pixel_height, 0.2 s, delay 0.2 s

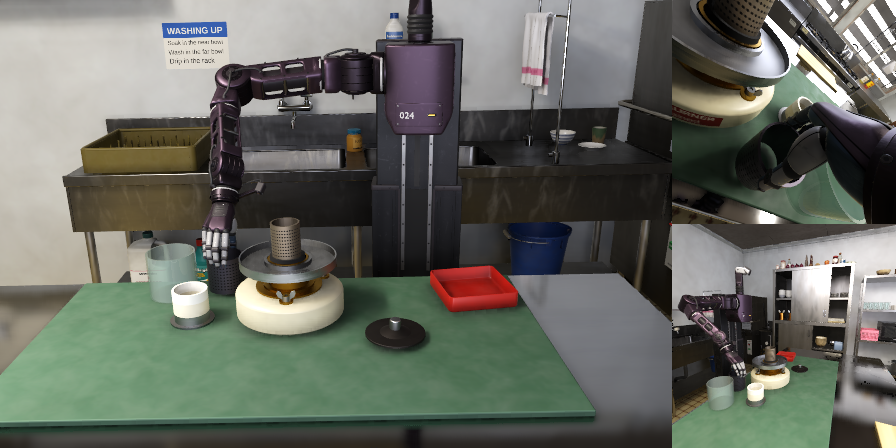R -253 502 1282, 2 100 -1, -13 -1 -99, 76, tips 13 -4 105, 17 85 106, 4 85 106, -11 82 102, -24 81 89. Base. Camera 601, -1 32 95, 100 2 0

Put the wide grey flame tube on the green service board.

R227257091499500499502t500498500i500502499m500502500r500502500l500502499 B500500500
